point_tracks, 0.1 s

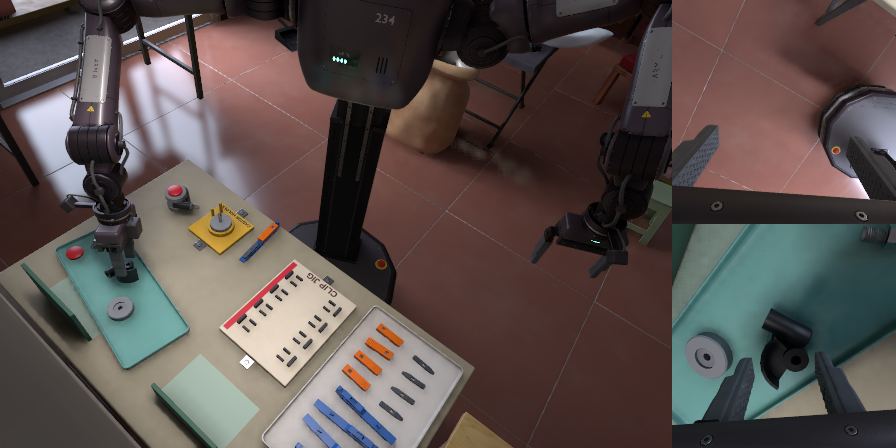R -463 83 989, -9 80 59, -6 -59 80, 52. L 467 81 916, -11 63 77, -97 -24 6, 110. Base. Camera 908, 10 -63 -77
0: (113.9, 216.5, 0.919)
1: (119.2, 271.9, 0.960)
2: (129.5, 250.4, 1.018)
10: (596.7, 226.1, 0.823)
11: (532.3, 254.9, 0.920)
12: (596.1, 270.7, 0.912)
base: (0.000, 0.000, 0.000)

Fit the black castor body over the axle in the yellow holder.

0: (116.1, 222.0, 0.929)
1: (120.9, 276.9, 0.969)
2: (131.0, 255.5, 1.027)
10: (596.7, 226.0, 0.824)
11: (532.2, 254.9, 0.920)
12: (596.1, 270.6, 0.912)
